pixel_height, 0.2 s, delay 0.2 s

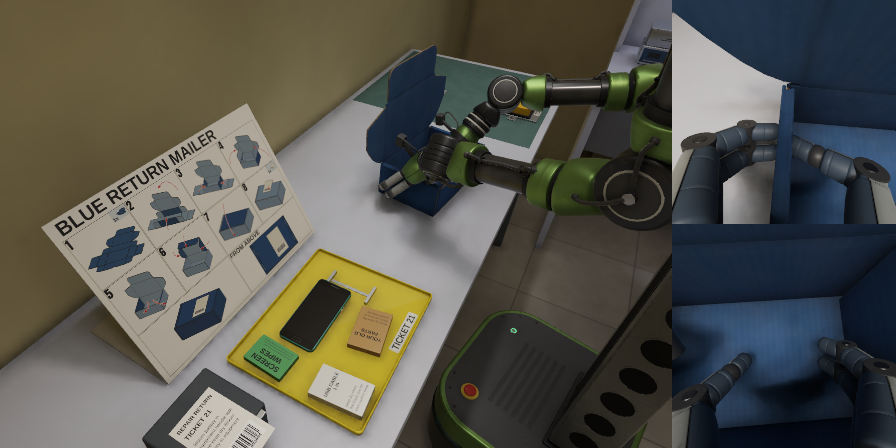R 261 644 941, -31 90 30, 61 -6 79, 72, tips 0 -45 146, 12 44 146, -12 44 147. L 133 640 861, -52 76 38, 62 3 79, 4, tips 0 10 126, 12 -12 128, -12 -11 128. Base. Camera 667, 1 66 75, 100 -1 0

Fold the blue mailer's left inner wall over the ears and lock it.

R437173008500500498505t500493500i500500500m500496501 L388193004499500500496t500499500i500503500m500503500 B500500500
